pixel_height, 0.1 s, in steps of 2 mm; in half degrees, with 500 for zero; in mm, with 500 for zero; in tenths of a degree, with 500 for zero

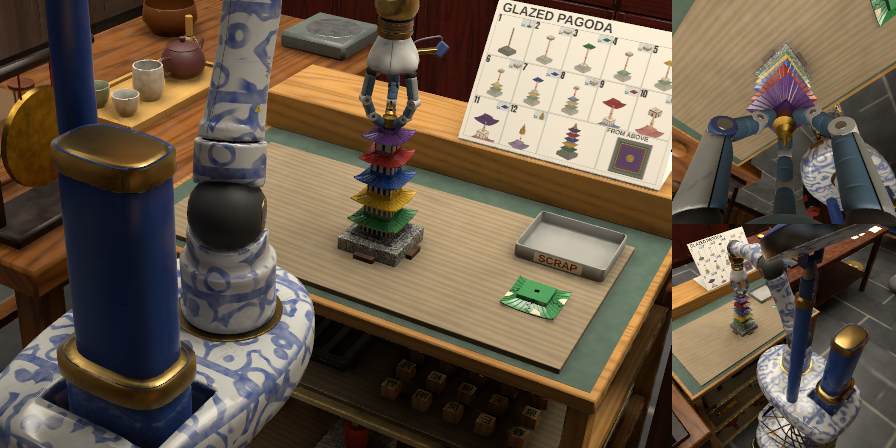R 122 707 1606, 0 100 -1, -16 -1 -99, 20, tips 0 -18 146, 16 10 147, -14 10 147. Base. Camera 1777, 2 50 87, 100 -4 0

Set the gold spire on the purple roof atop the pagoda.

R388116535500499500504t500498500i503502500m499501500 B500500500
